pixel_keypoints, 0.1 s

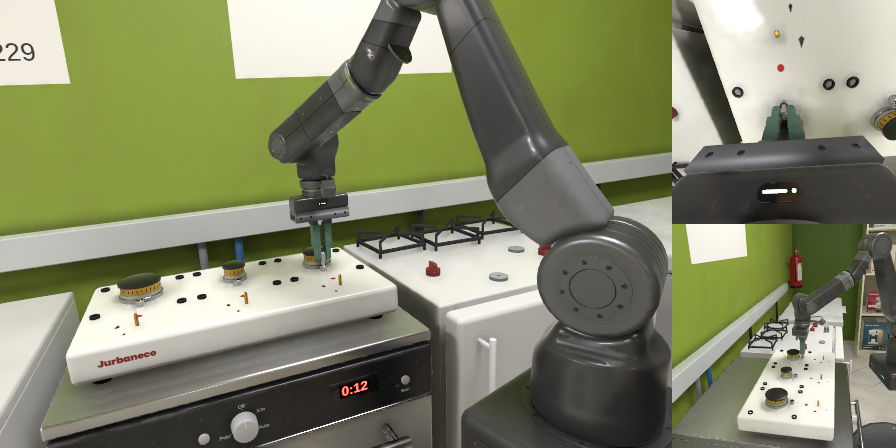R -28 59 896, 7 97 23, -93 14 -33, 9. Base. Camera 1215, -7 -97 -23

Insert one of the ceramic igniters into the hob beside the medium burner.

R481457500490543498481545502 B500500500
